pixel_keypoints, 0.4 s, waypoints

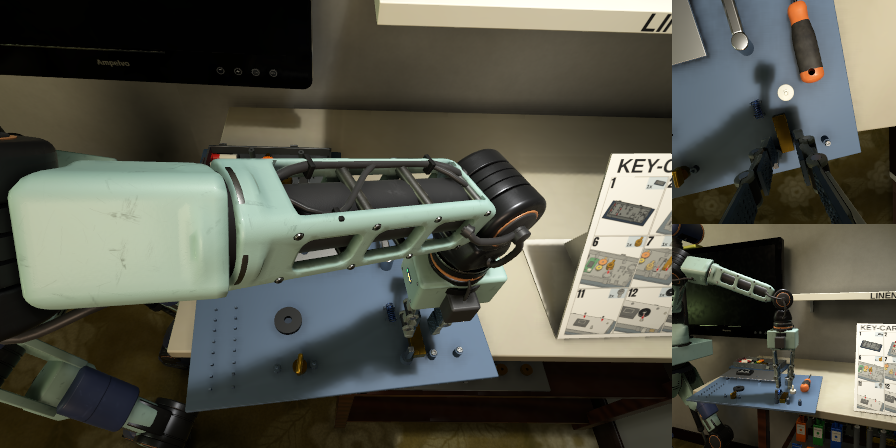R 125 143 568, -3 58 81, 99 -8 9, 27. Base. Camera 613, 3 -59 -81

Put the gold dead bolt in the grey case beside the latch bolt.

R598611567564663556594658556
